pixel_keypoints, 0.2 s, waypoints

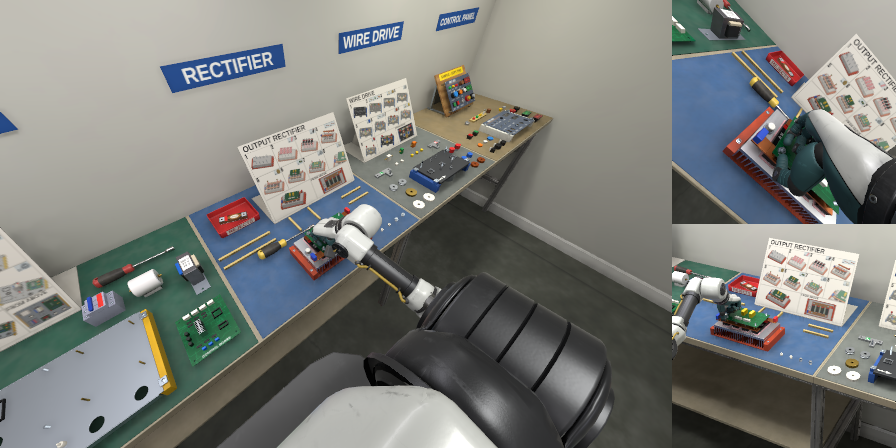R -36 76 761, -5 63 78, -79 -51 36, 6, tips 17 32 106, 18 63 108, 6 43 74, -10 40 66, -22 40 59. Base. Head -40 48. Camera 699, 0 -67 -74

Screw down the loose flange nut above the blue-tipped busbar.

R488497504491536504482533495t500500500i501500500m500501501r500500500l501499501 B500500500
